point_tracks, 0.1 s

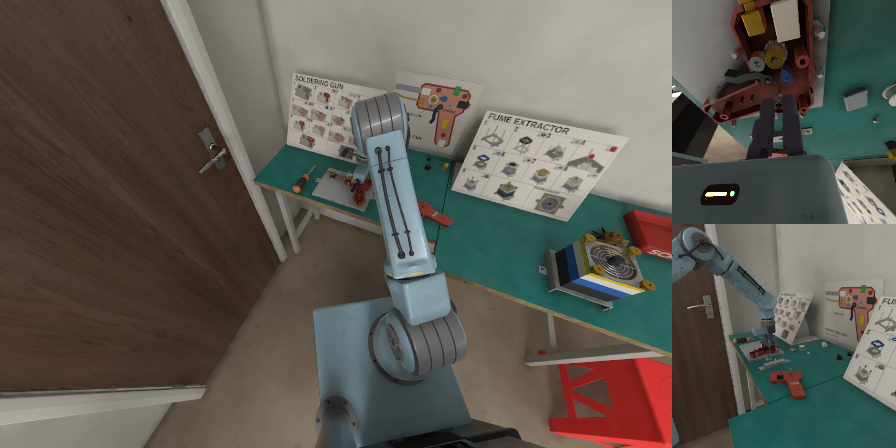R 111 -185 905, 2 58 82, 38 -76 52, 11. Head -9 55. Camera 687, 0 -57 -82
0: (365.1, 152.6, 0.807)
1: (361.3, 179.8, 0.897)
2: (363.7, 174.9, 0.913)
head: (-0.149, 0.960)

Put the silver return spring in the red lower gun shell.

0: (364.9, 153.3, 0.810)
1: (361.6, 179.5, 0.903)
2: (363.2, 176.3, 0.913)
